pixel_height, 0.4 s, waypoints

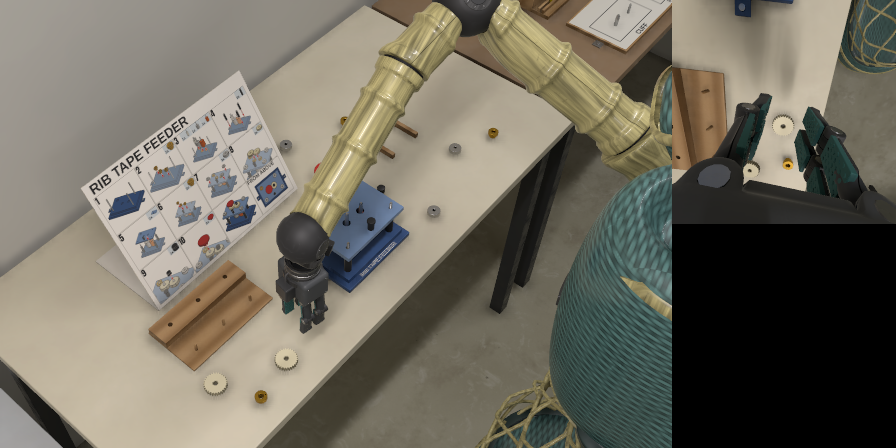R -55 1370 894, -2 100 4, 63 4 -78, 40. Base. Camera 1486, 0 78 63, 100 0 0

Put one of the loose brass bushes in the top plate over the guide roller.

R259384061497500498500 B500500500
